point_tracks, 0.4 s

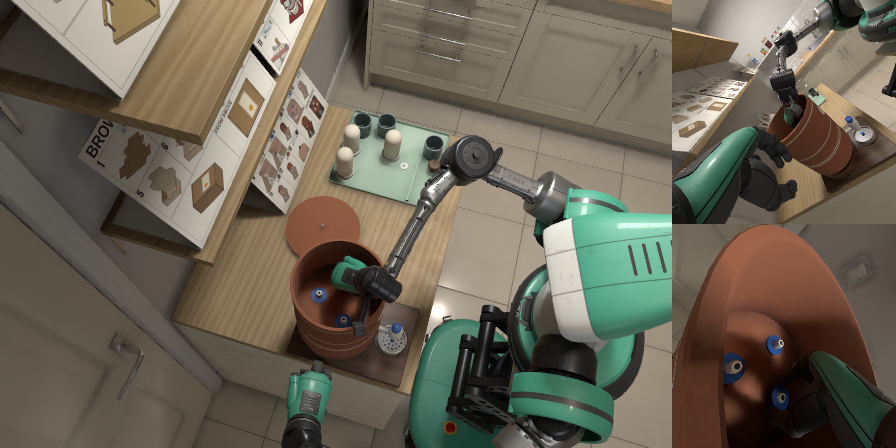R 41 149 1397, 24 23 94, -90 -32 31, 19, tips 16 23 124, 15 69 125, 7 45 63, -10 43 56, -22 42 50. L -41 320 1142, -11 15 98, -24 95 -17, 24, tips 15 -27 124, 23 -67 125, 6 -66 125, -10 -40 66, -22 -40 59. Base. Camera 1556, 0 -43 -90
0: (340.7, 278.4, 1.283)
1: (359.7, 288.3, 1.391)
2: (345.1, 282.7, 1.402)
3: (0.016, 0.023, 0.124)
4: (0.015, 0.069, 0.125)
5: (0.007, 0.045, 0.063)
6: (-0.010, 0.043, 0.056)
7: (-0.022, 0.042, 0.050)
10: (318.7, 395.4, 1.024)
11: (311.0, 398.3, 1.139)
12: (316.6, 375.6, 1.146)
13: (0.015, -0.027, 0.124)
14: (0.023, -0.067, 0.125)
15: (0.006, -0.066, 0.125)
16: (-0.010, -0.040, 0.066)
17: (-0.022, -0.040, 0.059)
base: (0.000, 0.000, 0.000)

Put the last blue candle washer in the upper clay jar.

0: (341.0, 278.8, 1.286)
1: (357.1, 287.6, 1.395)
2: (348.1, 284.1, 1.403)
3: (0.015, 0.037, 0.121)
4: (0.017, 0.055, 0.122)
6: (-0.010, 0.043, 0.055)
10: (318.7, 395.3, 1.024)
11: (311.1, 398.1, 1.139)
12: (316.6, 375.6, 1.146)
13: (0.015, -0.028, 0.124)
17: (-0.021, -0.040, 0.059)
